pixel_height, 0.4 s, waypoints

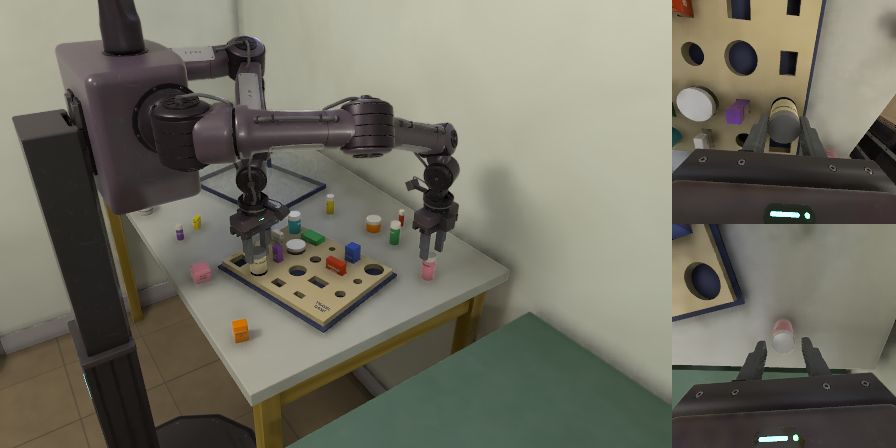R 244 691 1042, 0 100 0, 75 0 66, 45. L -178 696 1024, 0 100 0, -65 0 -76, 38. Base. Camera 771, 1 51 86, 100 -2 0

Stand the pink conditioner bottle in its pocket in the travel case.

R429257057500500500481 L257257064500500500495 B500500500
